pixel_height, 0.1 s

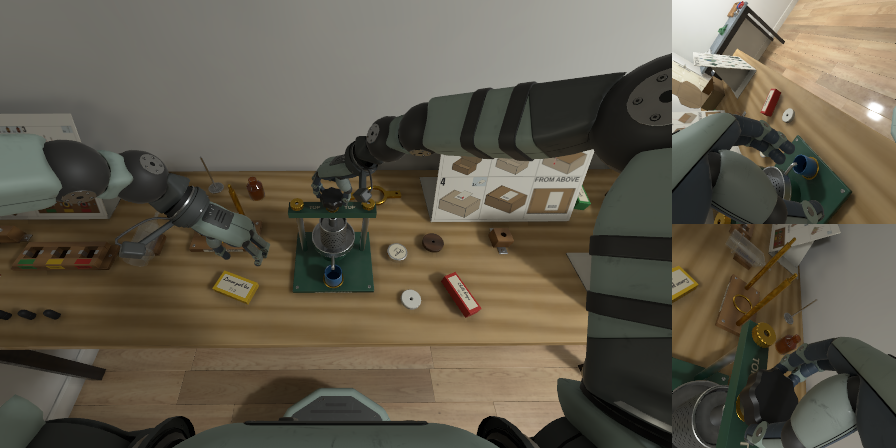R -7 460 406, 0 100 0, -88 0 48, 45, tips 12 11 105, 21 69 105, 4 68 105, -8 34 52. L -169 445 249, 0 100 0, -100 0 10, 46, tips 12 -10 104, 20 -68 105, 5 -69 105, -8 -34 55. Base. Head 0 54. Camera 695, 0 81 59, 100 0 0

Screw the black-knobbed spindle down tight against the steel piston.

R332195235500550499486t503529493i497484498m501485497r500500498 L241255250500500500499t500500500i500500500m500501500r500500500 E500499
